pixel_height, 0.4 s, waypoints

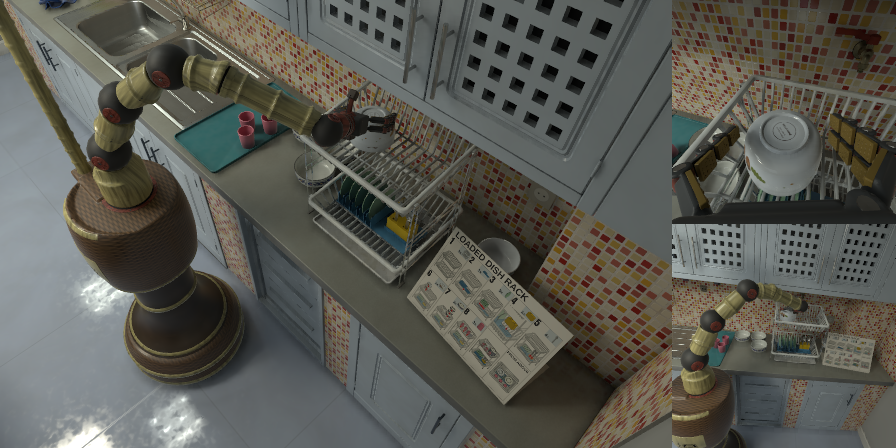R 112 990 1189, 47 44 76, 87 -9 -49, 132. Base. Camera 1424, 0 79 61, 100 0 0

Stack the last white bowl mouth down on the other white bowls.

R365112469500500500500 B500500500
